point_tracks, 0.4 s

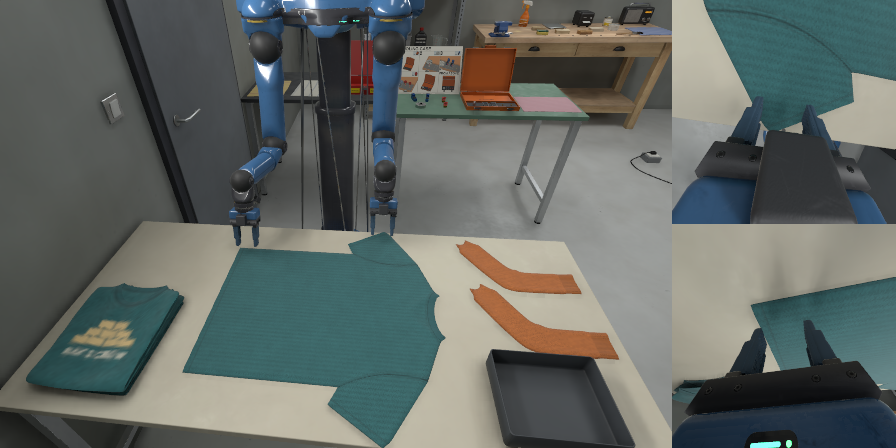R -315 64 1313, 0 93 36, 99 4 -10, 54. L 168 26 1342, 0 94 35, -99 -4 11, 57. Base. Camera 907, -3 -79 -62
0: (243.4, 209.0, 1.270)
1: (236.3, 240.4, 1.317)
2: (256.4, 241.4, 1.309)
10: (382.8, 198.6, 1.300)
11: (370.5, 229.8, 1.346)
12: (392.0, 230.7, 1.338)
base: (0.000, 0.000, 0.000)

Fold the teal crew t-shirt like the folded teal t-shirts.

0: (243.0, 215.2, 1.296)
1: (236.0, 246.4, 1.338)
2: (254.7, 247.4, 1.330)
10: (380.9, 202.9, 1.330)
11: (369.2, 233.7, 1.372)
12: (389.4, 234.7, 1.364)
